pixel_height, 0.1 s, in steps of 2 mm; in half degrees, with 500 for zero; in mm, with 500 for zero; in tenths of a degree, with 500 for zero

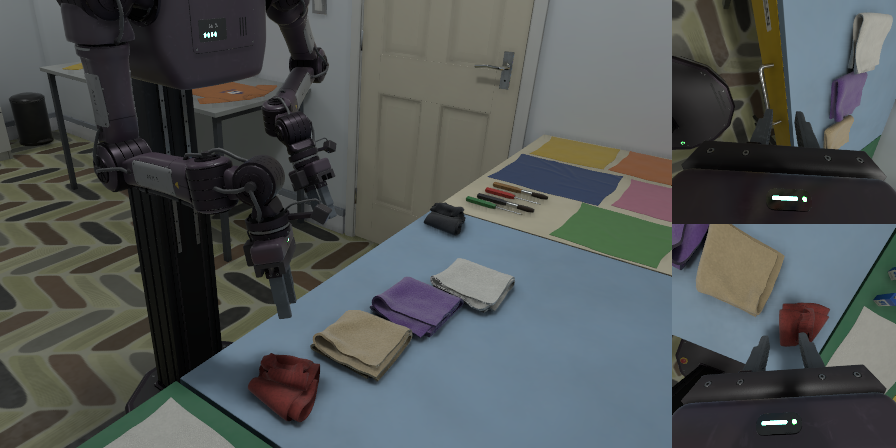R -70 513 739, 19 97 -15, -7 -14 -99, 42. L -13 542 1141, 37 87 -33, 56 -49 -66, 31. Base. Camera 1425, 1 45 90, 100 -2 0

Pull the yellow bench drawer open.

R286302456 L325212440495486501497 B500500500
